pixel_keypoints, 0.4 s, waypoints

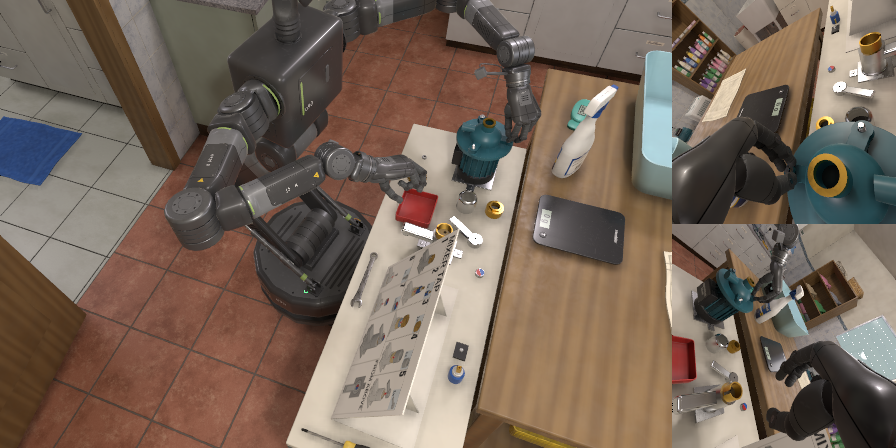R 168 -75 1153, 47 64 61, 82 -58 -2, 35, tips 15 22 124, 23 72 126, 6 72 125, -10 40 66, -21 39 59. L 482 -244 1363, 4 57 82, -28 -79 55, 5, tips 15 -37 124, 24 -56 125, 7 -58 125, -10 -40 62, -21 -39 56. Base. Camera 1976, -4 -57 -82

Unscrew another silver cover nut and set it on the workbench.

R550395500560462500581440500t500499500m500500500r499500500l500499500 L684317500669365497675369503t500494498i499504499m499503499r500499498l500498497 B500500500
